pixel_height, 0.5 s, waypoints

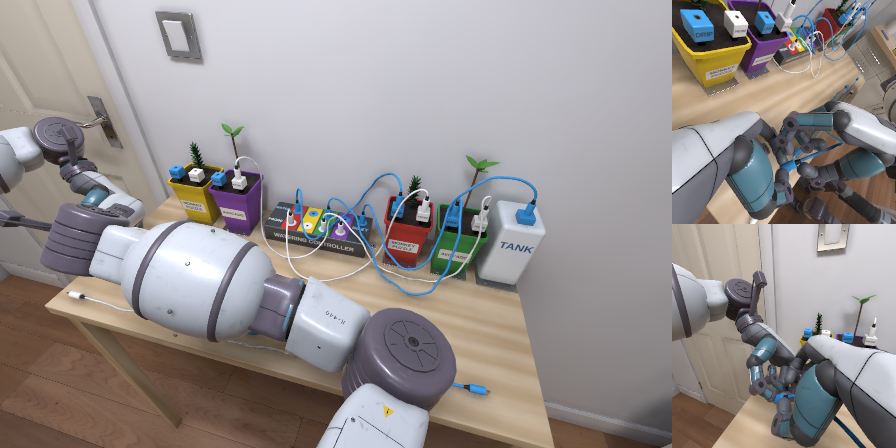R -450 450 471, -54 82 21, 15 -16 98, 13, tips 24 34 133, 26 82 135, 9 55 93. L -466 469 466, 11 43 -90, -67 -63 -38, 0, tips 24 -44 133, 30 -69 136, 9 -56 80. Base. Camera 578, 1 65 76, 100 -2 0

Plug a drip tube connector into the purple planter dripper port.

R112237128500500500501t500500500i499501500m500500500 L106246110t503484491i500515490m500499499 B500499500
